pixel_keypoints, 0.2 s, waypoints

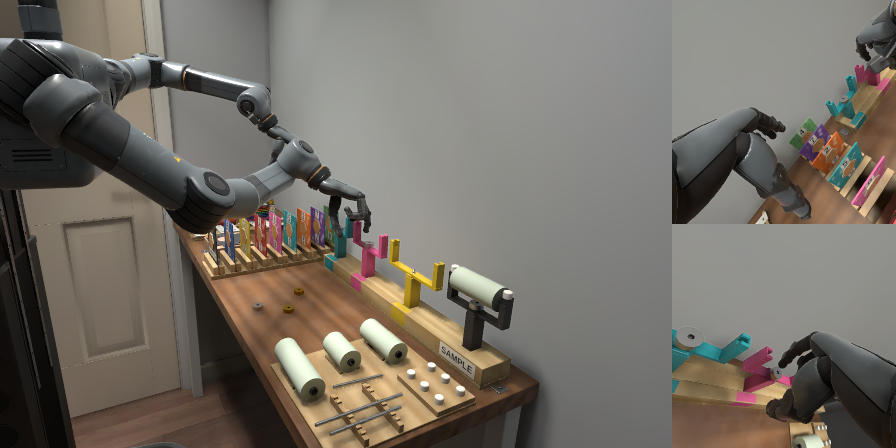R 42 13 1063, 16 99 4, 99 -16 2, 32, tips 16 13 124, 26 79 125, 6 44 75, -13 40 66. L -138 -161 1295, -2 96 29, -99 3 -16, 96, tips 17 13 122, 29 -106 123, 6 -107 125, -18 -107 121. Base. Camera 476, 2 -96 -29

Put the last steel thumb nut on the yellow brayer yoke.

R472446461475523459491516473t500500500i500500500m500500500r500500500 L453358499434419499472418499 B500500500
